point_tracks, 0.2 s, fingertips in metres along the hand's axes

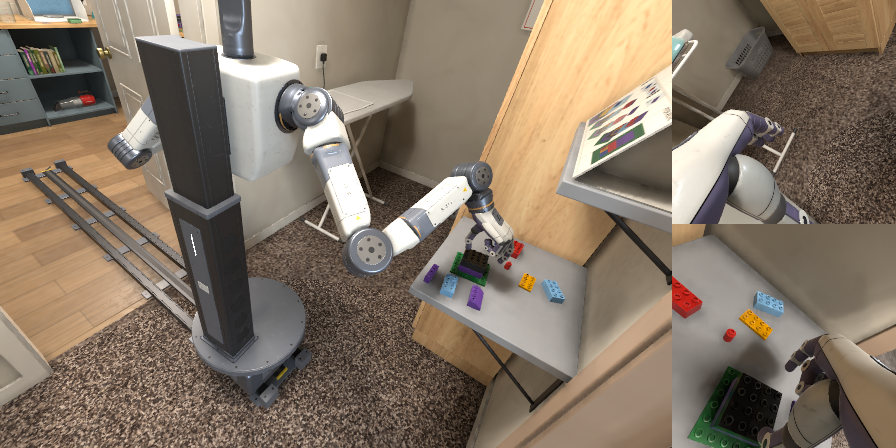R 397 77 840, -10 79 61, 82 41 -39, 46, tips 15 5 122, 15 89 122, 6 43 75, -10 40 66, -22 39 60. L -389 -283 1335, -10 79 60, -95 12 -30, 96, tips 15 12 123, 21 -106 124, 4 -106 125, -13 -107 122, -28 -104 102. Camera 610, 10 -79 -60
0: (503.1, 215.6, 0.767)
1: (471.6, 246.3, 0.853)
2: (496.8, 257.4, 0.827)
3 thumb: (0.015, 0.005, 0.122)
4 index: (0.015, 0.089, 0.122)
5 middle: (0.006, 0.043, 0.075)
6 ring: (-0.010, 0.040, 0.066)
7 little: (-0.022, 0.039, 0.060)
10: (240.6, 128.6, 1.262)
11: (228.6, 156.9, 1.317)
12: (257.0, 155.5, 1.352)
13 thumb: (0.015, 0.012, 0.123)
14 index: (0.021, -0.106, 0.124)
15 middle: (0.004, -0.106, 0.125)
16 ring: (-0.013, -0.107, 0.122)
17 little: (-0.028, -0.104, 0.102)

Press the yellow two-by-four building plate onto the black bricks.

0: (512.1, 217.2, 0.766)
1: (482.9, 248.5, 0.851)
2: (501.7, 258.3, 0.826)
3 thumb: (0.016, 0.015, 0.108)
4 index: (0.016, 0.076, 0.108)
5 middle: (0.006, 0.044, 0.075)
7 little: (-0.021, 0.039, 0.059)
10: (240.7, 128.6, 1.262)
11: (228.7, 156.9, 1.317)
12: (257.1, 155.5, 1.352)
